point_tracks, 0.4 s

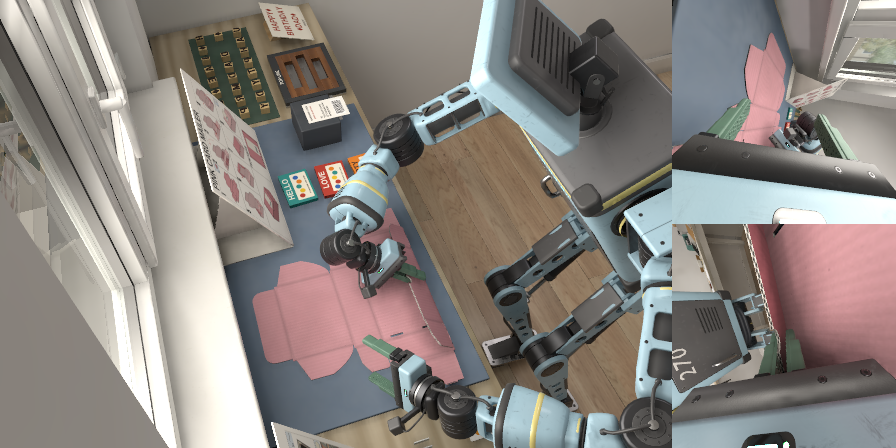R 186 121 1543, 85 34 40, -52 64 56, 8. L 73 267 1329, -68 -31 66, -14 -83 -53, 90. Base. Camera 1326, -4 -62 -79
0: (373.3, 259.5, 1.494)
1: (420.6, 272.7, 1.535)
2: (413.4, 279.9, 1.551)
10: (419.1, 387.8, 1.249)
11: (368.8, 338.3, 1.299)
12: (375.3, 379.1, 1.358)
base: (0.000, 0.000, 0.000)

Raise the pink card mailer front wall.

0: (370.7, 262.7, 1.501)
1: (419.4, 273.7, 1.536)
2: (413.0, 280.7, 1.553)
10: (418.6, 388.4, 1.250)
11: (368.4, 338.9, 1.300)
12: (375.0, 379.6, 1.358)
